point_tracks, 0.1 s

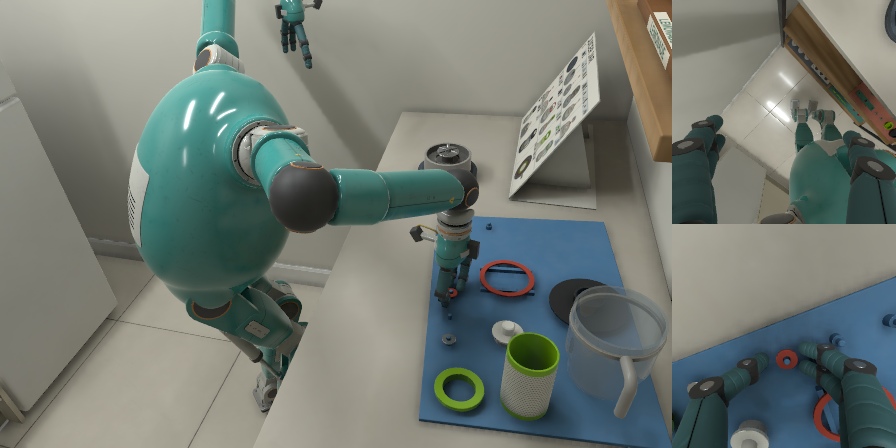R 220 129 1028, 9 80 60, 50 -55 67, 32, tips 0 -25 146, 12 24 147, -12 24 147. L -100 -451 1424, 10 79 60, 40 52 -75, 126, tips 0 75 145, 12 -74 147, -12 -74 147. Base. Camera 767, -9 -79 -60
0: (452.3, 241.9, 0.956)
1: (444.5, 299.2, 1.011)
2: (454.1, 281.9, 1.045)
3: (0.000, -0.025, 0.146)
4: (0.012, 0.024, 0.147)
5: (-0.012, 0.024, 0.147)
10: (290.8, 6.6, 1.352)
11: (307.3, 61.5, 1.369)
12: (288.2, 45.9, 1.479)
13: (0.000, 0.075, 0.145)
14: (0.012, -0.074, 0.147)
15: (-0.012, -0.074, 0.147)
base: (0.000, 0.000, 0.000)

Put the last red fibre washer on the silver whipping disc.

0: (452.3, 242.0, 0.956)
1: (445.5, 297.6, 1.014)
2: (453.2, 283.7, 1.042)
3: (0.000, -0.019, 0.146)
4: (0.012, 0.020, 0.147)
5: (-0.012, 0.020, 0.147)
10: (290.9, 6.6, 1.352)
11: (307.3, 61.5, 1.369)
12: (288.2, 45.9, 1.479)
